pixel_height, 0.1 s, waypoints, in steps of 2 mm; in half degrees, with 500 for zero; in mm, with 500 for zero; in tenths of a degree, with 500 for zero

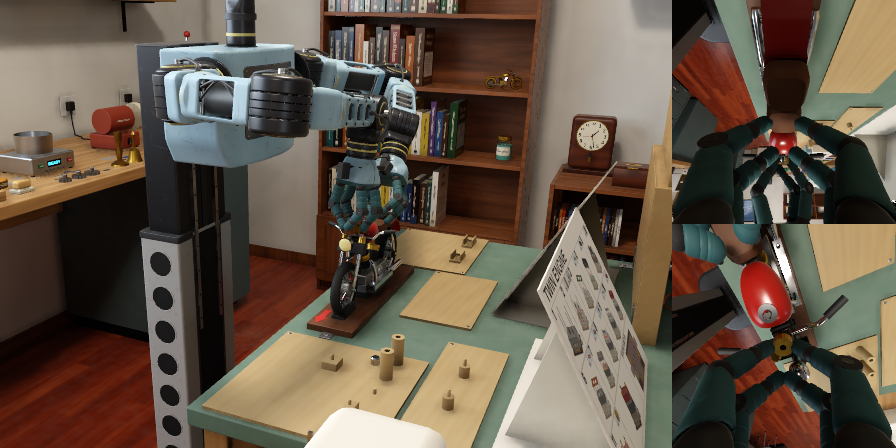R 40 386 1254, -10 99 -9, 70 0 -72, 15, tips 18 -16 130, 19 15 131, -19 6 127, -19 -5 128. L 97 398 1366, -24 79 -57, 92 -1 -40, 21, tips 18 18 130, 19 -19 130, -19 -13 128, -19 13 128. Base. Camera 1370, 1 29 96, 100 -2 0

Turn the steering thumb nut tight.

R349222492500573500485t500514495i500478490m500488494r500512493 L377217483501500500484t500496500i498506499m500500500r500500500 B500500500
